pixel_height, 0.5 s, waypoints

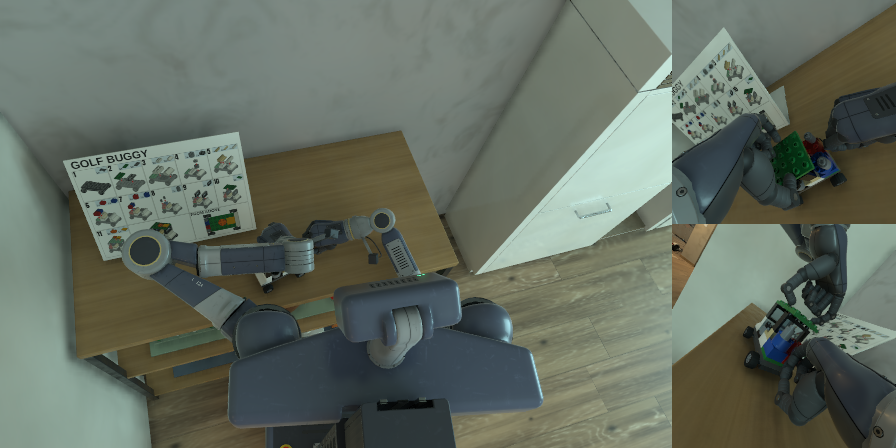R 23 1243 570, -52 85 -9, -84 -53 -15, 0, tips 18 40 105, 20 51 107, 7 44 67, -10 42 60, -22 40 55. L -43 1147 529, 0 100 0, 50 0 -87, 33, tips 15 -14 109, 15 -80 110, 6 -44 74, -10 -40 66, -22 -39 59. Base. Camera 1268, 8 88 47, 100 -9 0

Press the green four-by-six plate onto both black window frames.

R303253024t500502499i500498499m500500500r500500500l501500500 L281250117500500500501t500501500i500500500m500500500r500500500l500500500 B500500500
